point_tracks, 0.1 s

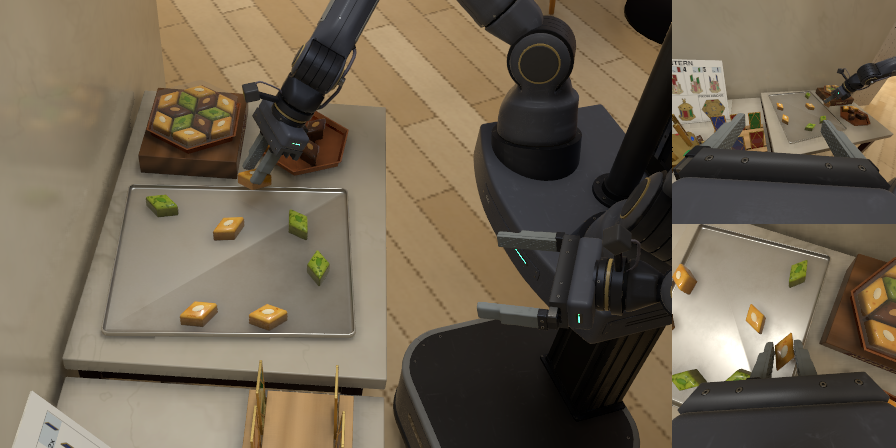R -143 -94 1468, -51 72 47, -41 -69 60, 28. L 203 63 1050, -92 -7 39, 33 -69 64, 110. Base. Camera 1104, 6 -68 -73
0: (286.4, 115.9, 1.411)
1: (258.1, 178.2, 1.454)
2: (248.4, 160.5, 1.482)
10: (596.5, 282.6, 1.003)
11: (507.1, 236.4, 1.091)
12: (485.7, 312.6, 1.008)
base: (0.000, 0.000, 0.000)

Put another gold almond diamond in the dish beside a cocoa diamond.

0: (306.0, 99.8, 1.444)
1: (277.4, 160.6, 1.487)
2: (268.6, 143.9, 1.516)
10: (596.4, 282.6, 1.003)
11: (507.0, 236.4, 1.091)
12: (485.8, 312.7, 1.008)
